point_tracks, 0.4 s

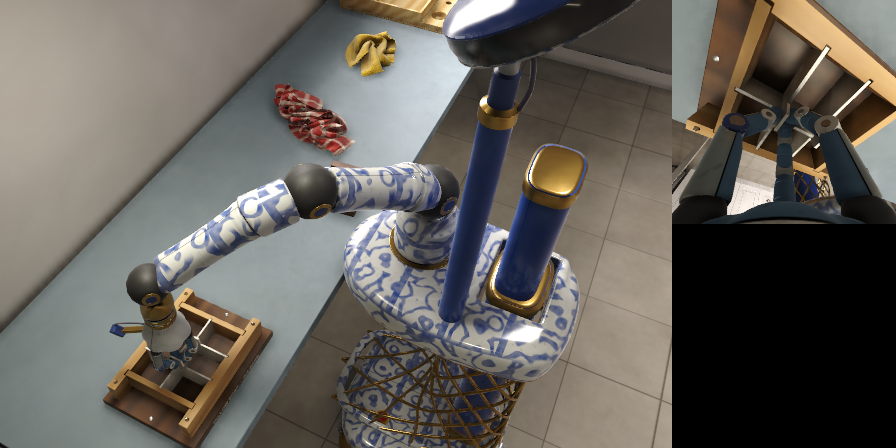R -324 275 1284, 1 67 74, 44 -67 60, 0, tips 0 -9 146, 5 4 146, -5 4 145. Base. Camera 1232, -1 -65 -76
0: (163.4, 325.2, 1.195)
1: (172.9, 361.7, 1.278)
2: (178.8, 353.9, 1.290)
3: (0.000, -0.009, 0.146)
4: (0.005, 0.004, 0.146)
5: (-0.005, 0.004, 0.145)
base: (0.000, 0.000, 0.000)

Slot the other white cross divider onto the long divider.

0: (163.9, 326.1, 1.199)
1: (170.2, 366.7, 1.275)
2: (182.2, 350.6, 1.300)
3: (0.000, 0.007, 0.136)
4: (-0.014, -0.008, 0.130)
5: (0.014, -0.008, 0.129)
